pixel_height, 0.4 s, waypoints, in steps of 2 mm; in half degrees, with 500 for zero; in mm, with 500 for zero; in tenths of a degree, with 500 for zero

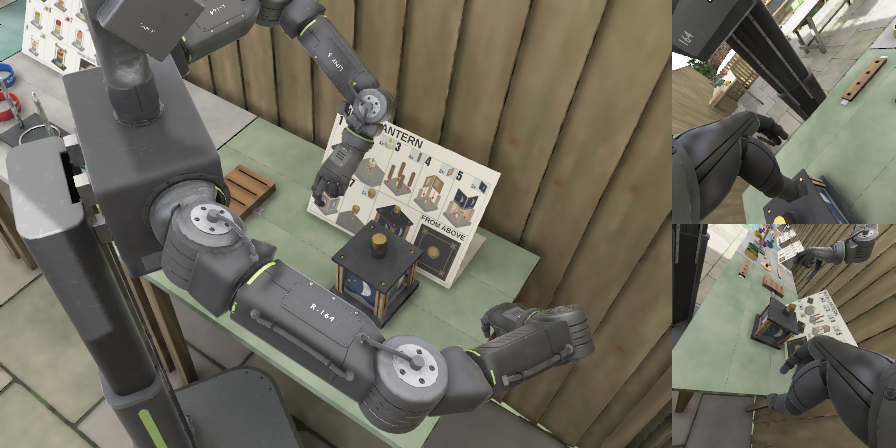R 284 966 548, 0 100 0, -44 0 90, 18, tips 12 17 105, 13 61 105, 5 36 62, -8 33 55, -18 33 50. L 0 937 882, 0 100 0, 72 0 69, 60, tips 12 -3 104, 20 -75 105, 6 -76 105, -8 -34 56, -18 -32 50. Base. Camera 2020, 1 76 65, 100 -1 0

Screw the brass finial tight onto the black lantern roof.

done
